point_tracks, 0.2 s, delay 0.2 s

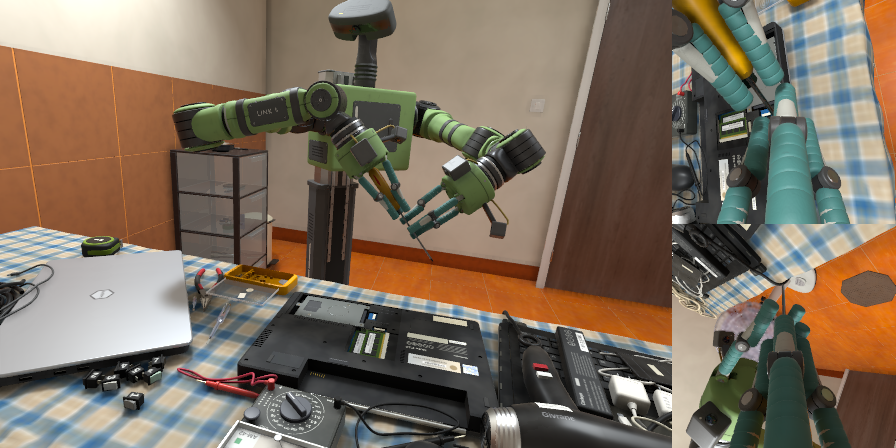R 112 -27 675, 56 82 6, -70 43 56, 13. L 139 4 682, -81 58 8, 3 -10 99, 24. Camera 340, 6 -96 -27
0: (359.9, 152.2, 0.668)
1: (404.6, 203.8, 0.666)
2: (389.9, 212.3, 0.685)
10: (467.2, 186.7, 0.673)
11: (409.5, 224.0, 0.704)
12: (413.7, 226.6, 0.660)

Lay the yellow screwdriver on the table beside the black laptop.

0: (359.9, 152.2, 0.668)
1: (401.6, 205.5, 0.670)
2: (392.7, 210.6, 0.681)
10: (467.2, 186.6, 0.673)
11: (410.7, 224.6, 0.692)
12: (412.6, 225.8, 0.672)
